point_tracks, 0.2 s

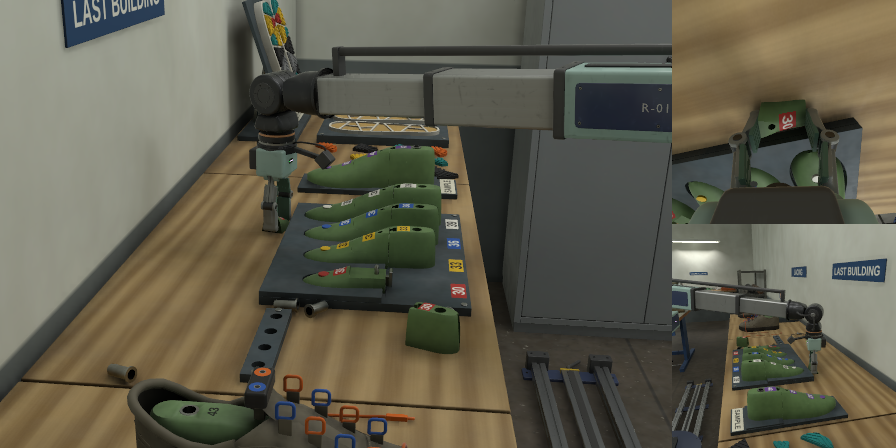R -105 -10 1507, -2 94 33, 32 -31 90, 51. Camera 517, 2 -94 -34
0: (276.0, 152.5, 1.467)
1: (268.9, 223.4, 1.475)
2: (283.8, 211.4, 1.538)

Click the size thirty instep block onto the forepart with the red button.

0: (276.2, 152.0, 1.466)
1: (270.2, 222.0, 1.479)
2: (283.1, 211.6, 1.534)
